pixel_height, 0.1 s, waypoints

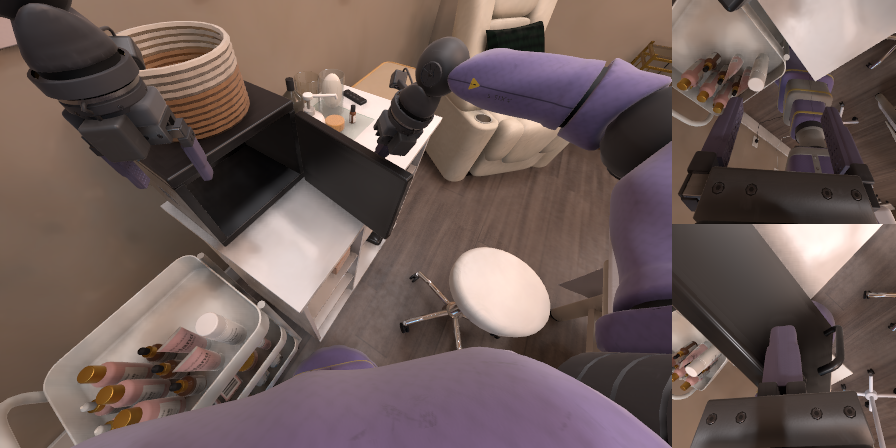R 85 300 360, -30 94 16, 95 26 19, 0. L -206 200 208, 0 100 0, 98 0 19, 68. Camera 496, 0 83 55, 100 0 0

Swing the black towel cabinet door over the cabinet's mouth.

R343177196500494523500 L170172297500500500500
